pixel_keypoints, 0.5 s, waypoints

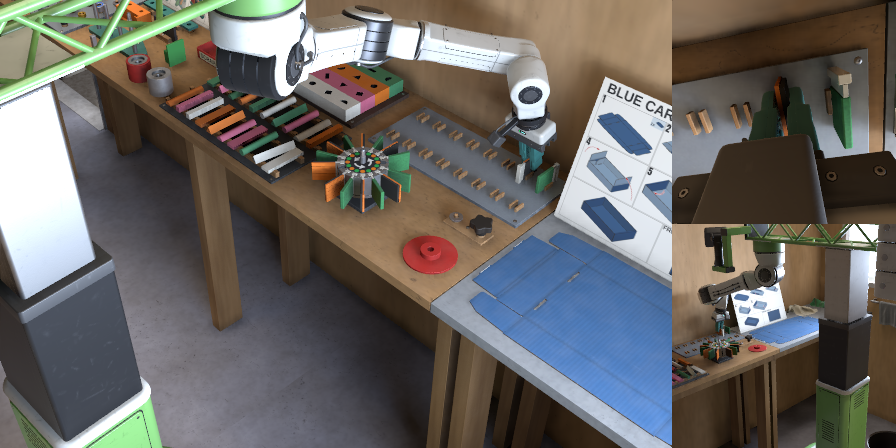R 414 -135 1865, 20 61 77, 68 47 -56, 12. Base. Camera 1161, -1 -76 -65

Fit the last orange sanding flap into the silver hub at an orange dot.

R691335494689393493697398496 B500500500
